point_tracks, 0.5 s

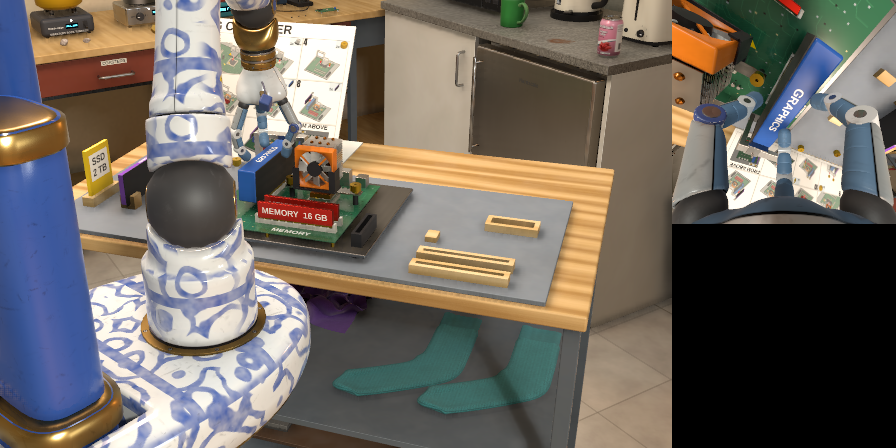R -123 -137 1507, 4 88 48, -94 -13 33, 58, tips 0 -36 149, 33 24 147, -29 18 148. Base. Camera 638, -2 -90 -43
0: (259.6, 80.9, 1.449)
1: (285.6, 148.0, 1.494)
2: (245.7, 143.5, 1.520)
3: (0.000, -0.036, 0.149)
4: (0.033, 0.024, 0.147)
5: (-0.029, 0.018, 0.148)
base: (0.000, 0.000, 0.000)

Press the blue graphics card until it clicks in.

0: (264.7, 78.6, 1.453)
1: (288.9, 147.4, 1.492)
2: (247.2, 142.5, 1.517)
3: (0.000, -0.036, 0.147)
4: (0.036, 0.021, 0.146)
5: (-0.031, 0.018, 0.147)
